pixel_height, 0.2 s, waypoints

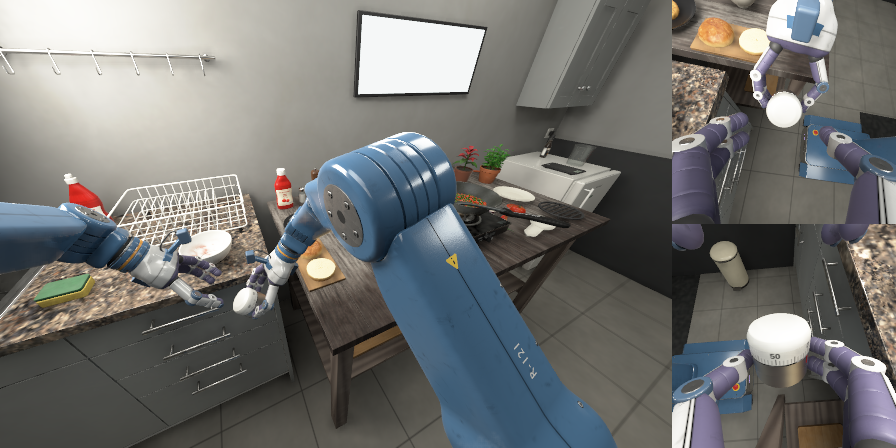R -198 470 365, -56 79 -24, -39 0 92, 55, tips 0 -40 145, 12 33 147, -12 32 146. L -265 389 333, 56 80 24, 51 -10 -85, 78, tips 0 48 145, 12 -47 147, -12 -47 147. Camera 574, 0 55 84, 100 -1 0

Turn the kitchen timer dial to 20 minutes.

R254299105500500500485t500517497i500483497m500485497 L213287184500500500501t500500500i500500500m500500500
